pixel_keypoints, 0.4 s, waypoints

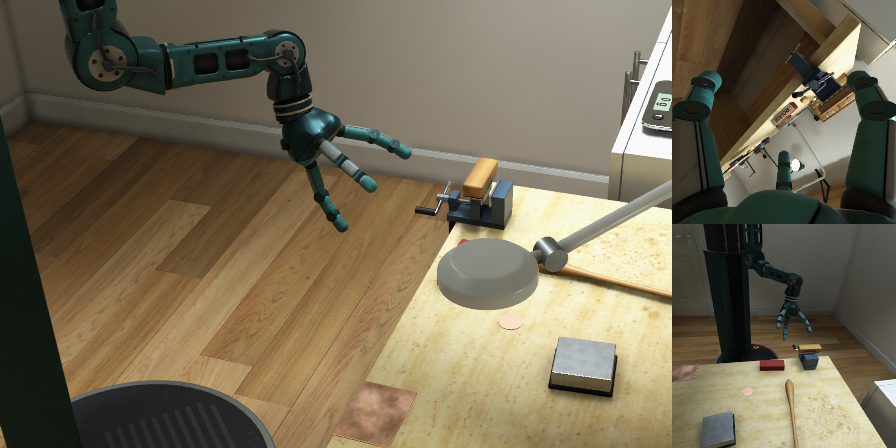R 52 -56 1687, 75 66 -6, 54 -66 -53, 148, tips 0 -85 153, 73 42 152, -73 42 153. Camera 913, -6 -84 -54

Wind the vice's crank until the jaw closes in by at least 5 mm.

done
